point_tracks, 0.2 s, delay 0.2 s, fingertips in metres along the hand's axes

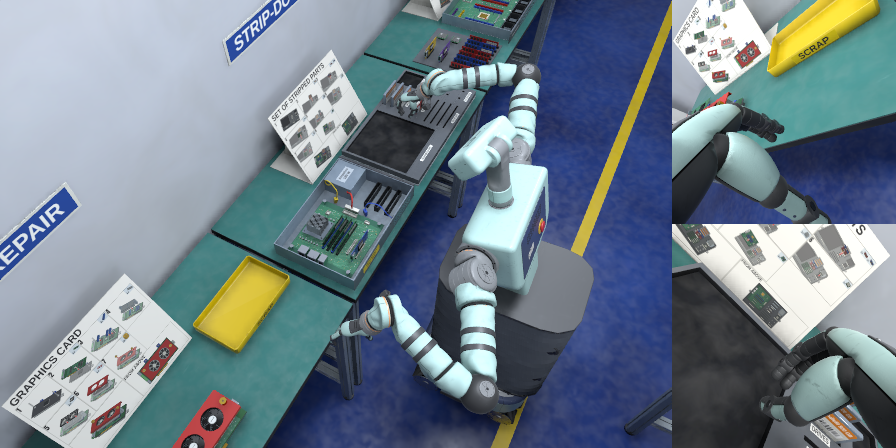R 261 -411 2019, 0 60 80, -86 -41 31, 18, tips 13 24 104, 18 55 105, 4 55 106. L 45 319 1502, 6 60 80, 100 -7 -3, 81, tips 13 10 103, 18 -89 104, 3 -90 105. Base. Camera 1511, -6 -59 -80
0: (408.4, 87.1, 1.923)
1: (409.7, 114.6, 2.013)
2: (400.4, 111.1, 2.025)
3 thumb: (0.013, 0.024, 0.104)
4 index: (0.018, 0.055, 0.105)
5 middle: (0.004, 0.055, 0.106)
10: (349.4, 318.4, 1.406)
11: (369.4, 336.9, 1.500)
12: (333.2, 339.1, 1.503)
13 thumb: (0.013, 0.010, 0.103)
14 index: (0.018, -0.089, 0.104)
15 middle: (0.003, -0.090, 0.105)
base: (0.000, 0.000, 0.000)

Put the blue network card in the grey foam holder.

0: (396.1, 105.5, 1.872)
1: (398.4, 132.8, 1.962)
2: (388.9, 129.1, 1.974)
3 thumb: (0.013, 0.023, 0.104)
